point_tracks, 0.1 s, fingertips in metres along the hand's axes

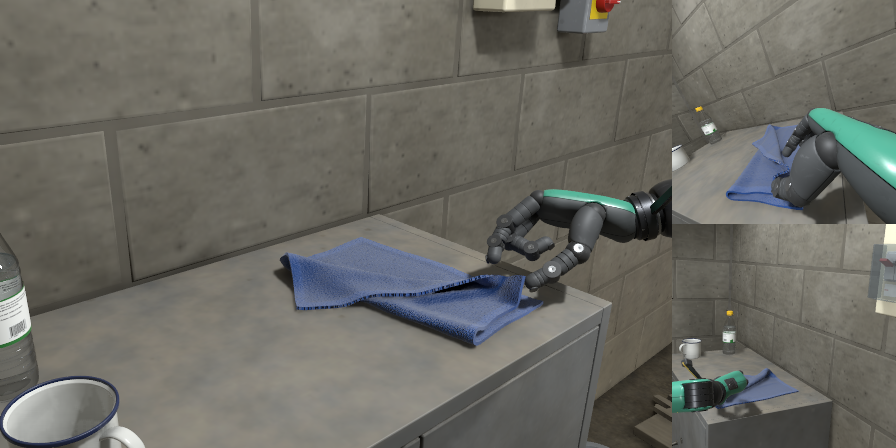R 236 54 841, -70 68 -22, -65 -48 59, 25, tips 21 27 153, 22 89 154, 9 55 91. Camera 400, 1 -94 -35
0: (572.6, 202.7, 0.868)
1: (529.7, 273.0, 0.828)
2: (501.8, 255.2, 0.854)
3 thumb: (0.021, 0.027, 0.153)
4 index: (0.022, 0.089, 0.154)
5 middle: (0.009, 0.055, 0.091)

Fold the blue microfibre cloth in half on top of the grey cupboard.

0: (568.6, 179.8, 0.858)
1: (527.6, 254.8, 0.826)
2: (499.6, 237.5, 0.849)
4 index: (0.022, 0.089, 0.155)
5 middle: (0.009, 0.055, 0.093)
